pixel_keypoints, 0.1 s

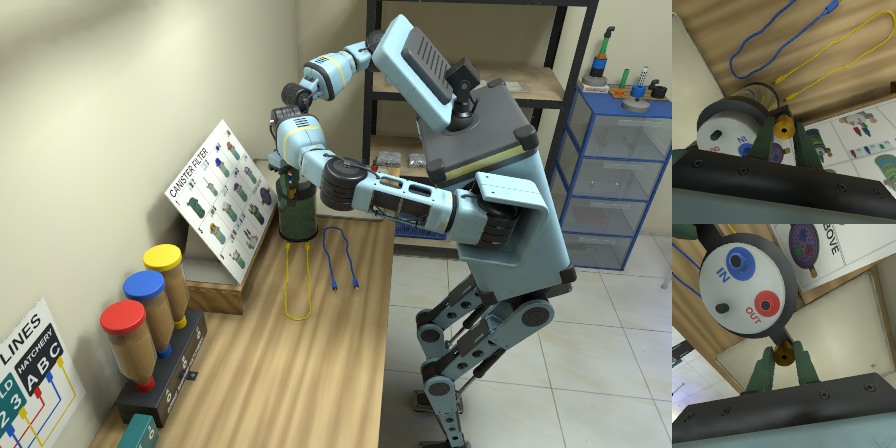R -113 -198 1617, 0 82 57, -91 -24 34, 26. L -130 -103 1479, 0 82 58, -66 43 -62, 27. Base. Camera 977, 0 -82 -57

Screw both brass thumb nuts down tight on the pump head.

R462353501468407502459403499 L452390500449450503458442498 B500500500
